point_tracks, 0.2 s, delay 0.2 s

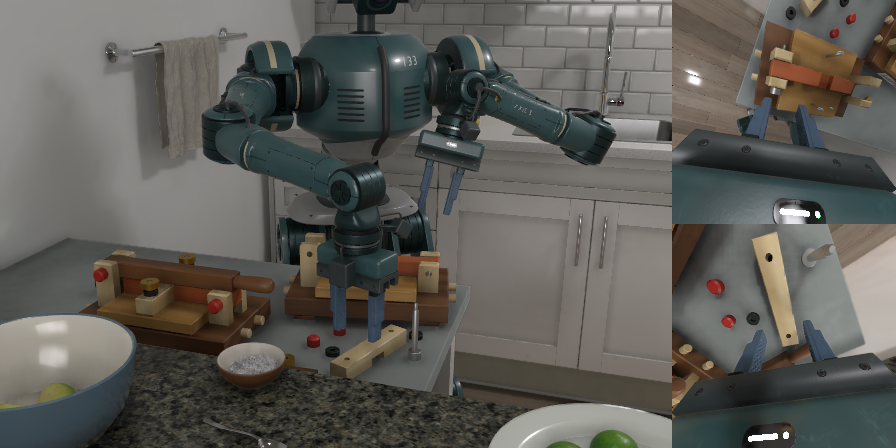R 30 148 1076, 1 95 32, 78 19 -59, 52. L 173 -34 1298, -25 97 8, -97 -25 6, 35. Base. Camera 543, -1 -95 -31
0: (356.0, 247.6, 1.038)
1: (336.3, 318.8, 1.097)
2: (376.3, 332.4, 1.054)
10: (451.7, 136.6, 1.288)
11: (418.6, 199.8, 1.299)
12: (449.3, 207.7, 1.296)
base: (0.000, 0.000, 0.000)

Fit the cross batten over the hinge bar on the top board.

0: (356.5, 268.1, 1.046)
1: (336.9, 337.7, 1.106)
2: (376.6, 351.9, 1.063)
10: (451.7, 136.7, 1.288)
11: (418.6, 199.9, 1.299)
12: (449.4, 207.7, 1.296)
